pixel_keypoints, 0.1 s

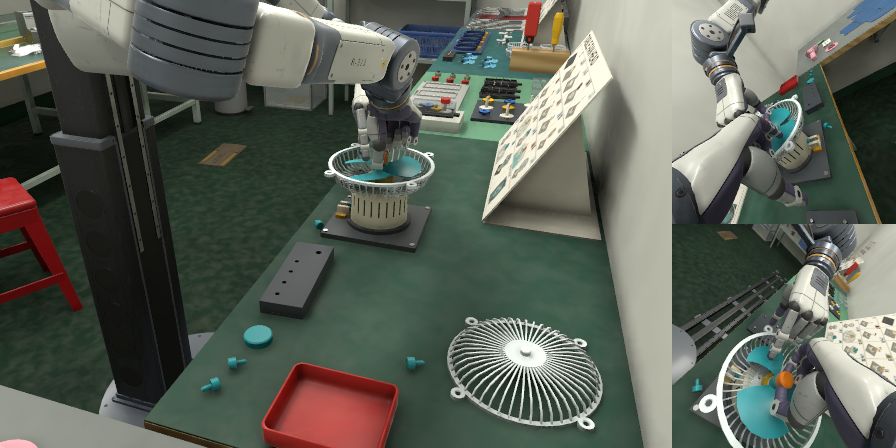R 77 -96 906, 0 88 47, 26 -45 85, 8, tips 18 29 106, 18 62 108, 6 44 65, -10 41 58, -21 41 53. L 51 -131 987, -1 98 21, 2 -21 98, 61, tips 15 6 125, 14 -97 126, 6 -43 74, -10 -41 66, -21 -39 60. Base. Camera 459, 0 -88 -48

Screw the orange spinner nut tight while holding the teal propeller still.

R548306502543417507549411496t500503497i501494498m500501498r499501498l500501498 L530293500527391501528400507t500500500i502505502m500499501r500500500l500500500 B500500500
